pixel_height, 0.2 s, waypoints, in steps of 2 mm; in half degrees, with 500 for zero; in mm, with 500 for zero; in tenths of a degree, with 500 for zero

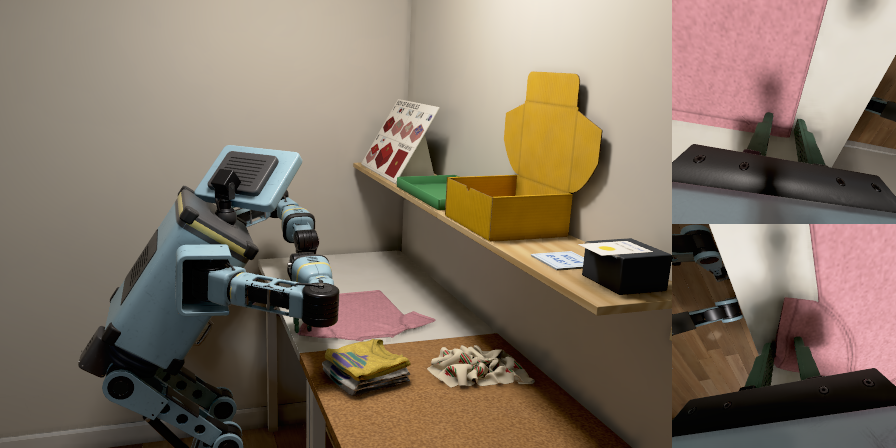R -92 822 1855, 0 100 0, 97 0 25, 29. L -96 822 2119, 0 100 0, -97 0 -24, 31. Base. Camera 1636, 0 25 97, 100 -1 0

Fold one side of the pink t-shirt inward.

R303327406499500501496 L305296406500500501495 B500500500
